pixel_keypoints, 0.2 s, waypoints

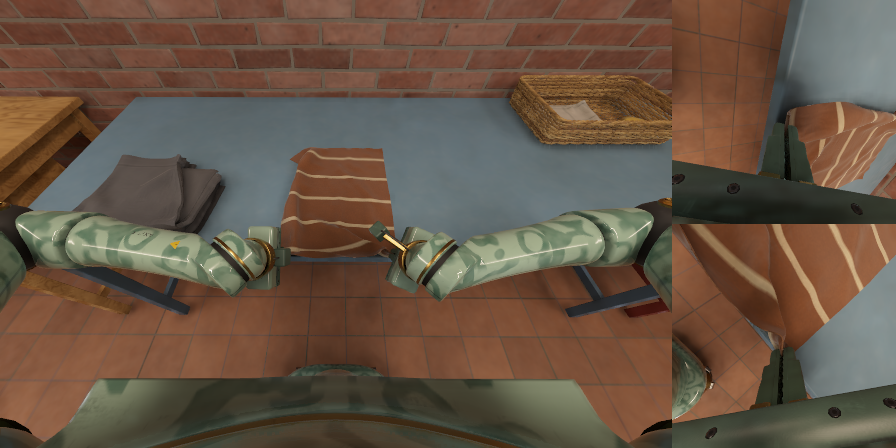R 135 70 512, -3 6 100, 40 -91 7, 2. L -123 68 513, 11 7 99, 1 -100 7, 2. Base. Head 0 56. Camera 497, 0 -56 -83

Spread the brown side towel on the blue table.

R578551497555556497562532499 L422549499446529501446556498 B500500500
